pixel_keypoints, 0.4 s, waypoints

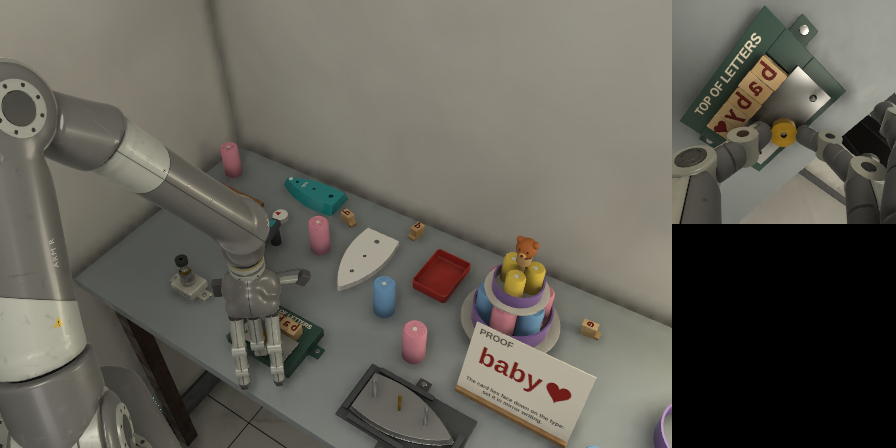R -138 204 1145, 5 74 67, 8 67 -74, 23, tips 0 -25 175, 30 95 176, 0 22 178, -30 95 176. Base. Camera 996, -5 -71 -70

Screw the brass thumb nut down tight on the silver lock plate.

R413595495415647495434671497t500494500i500507497m500507500r500507496 B500500500
